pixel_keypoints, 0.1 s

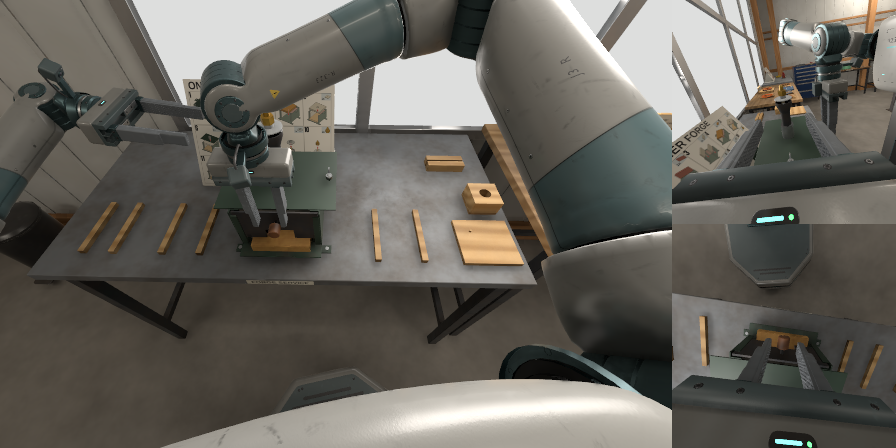R -139 -10 552, 0 60 80, -100 -2 1, 47. L -298 -201 534, 99 10 10, -2 80 -60, 79. Base. Camera 1348, 0 -60 -80

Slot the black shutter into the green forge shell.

R410398385444474405410473405 L291340500 B500500500
